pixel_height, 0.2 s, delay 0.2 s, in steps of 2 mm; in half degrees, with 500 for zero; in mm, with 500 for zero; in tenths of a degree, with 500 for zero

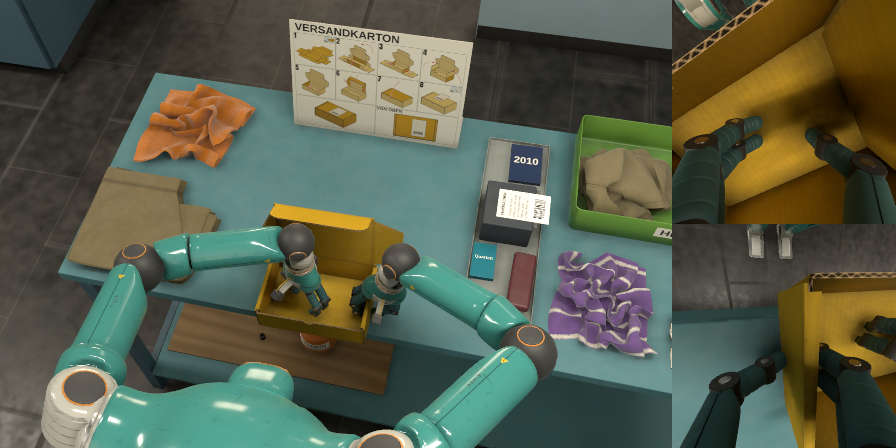R 7 1459 709, -24 97 5, -95 -24 21, 4, tips 0 -5 142, 12 17 144, -12 17 144. L -137 1467 748, 0 100 0, -71 0 70, 46, tips 0 32 145, 12 -31 147, -12 -31 147. Base. Camera 2287, -4 84 54, 100 5 0

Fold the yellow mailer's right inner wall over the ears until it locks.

R370309414497500487496t500520490i500488496m500489497 L305300403501500502509t500500500i500498502m500485503 B500500500
